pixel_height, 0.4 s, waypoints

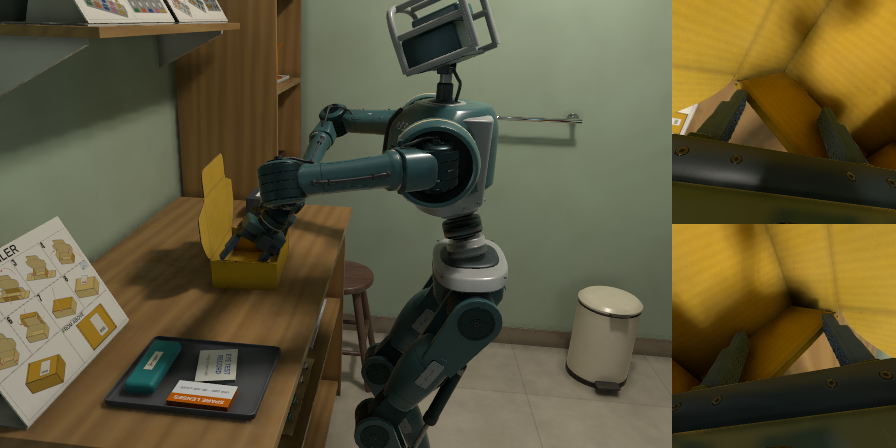R -216 591 1542, -63 76 14, -75 -64 15, 81. L -228 584 1332, -61 79 -4, 74 59 32, 80. Base. Camera 649, 1 34 94, 100 -2 0

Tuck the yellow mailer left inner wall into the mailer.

R254238046499500495498 L236266056479525499499 B500500500
